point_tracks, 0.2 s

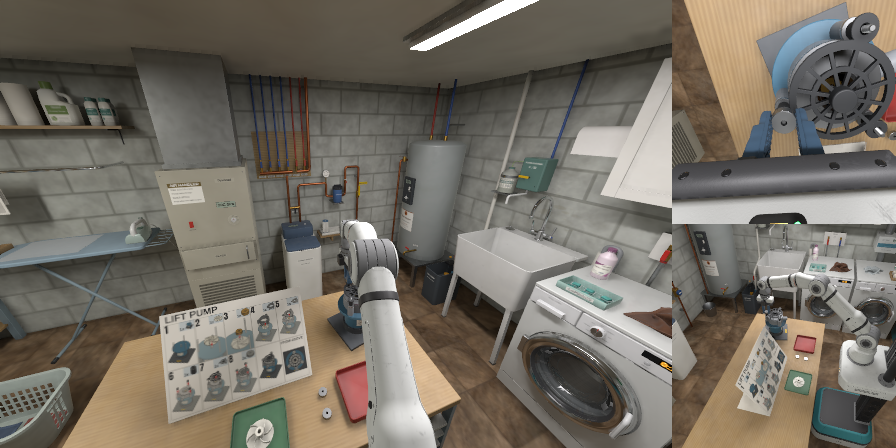R 51 225 931, -1 92 39, 29 37 -88, 25. Base. Camera 780, 0 -92 -39
0: (348.1, 252.0, 0.885)
1: (345.5, 274.0, 0.951)
2: (349.1, 280.4, 0.912)
base: (0.000, 0.000, 0.000)

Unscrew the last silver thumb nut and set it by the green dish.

0: (348.1, 251.3, 0.883)
1: (345.4, 275.3, 0.937)
2: (349.1, 277.4, 0.924)
base: (0.000, 0.000, -0.001)
